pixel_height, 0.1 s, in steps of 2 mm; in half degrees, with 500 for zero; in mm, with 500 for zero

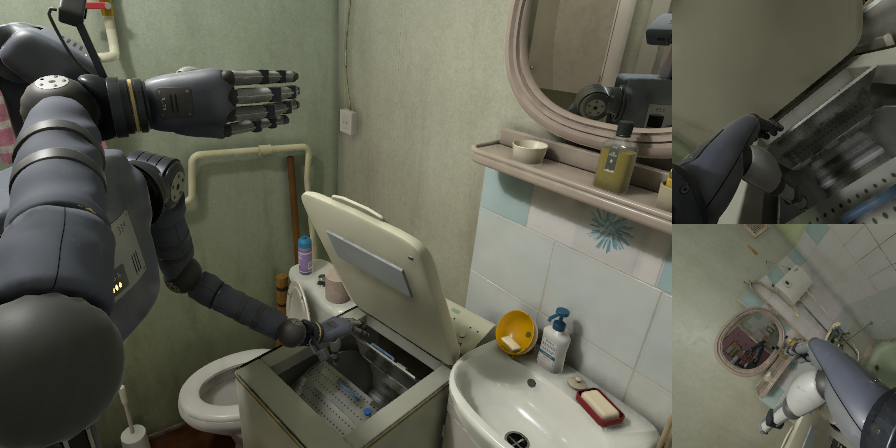R -108 93 623, 49 5 87, 87 -8 -49, 96, tips 15 -12 123, 21 106 124, 4 106 125, -13 107 122, -28 104 102. L 44 880 1044, 36 90 26, -72 45 -53, 96, tips 15 12 123, 21 -106 124, 4 -106 125, -13 -107 122, -28 -104 102. Camera 1688, 0 43 90, 100 0 0

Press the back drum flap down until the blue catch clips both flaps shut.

R251081798500500500500 L346355394494500508500t500500500i500500500m500500500
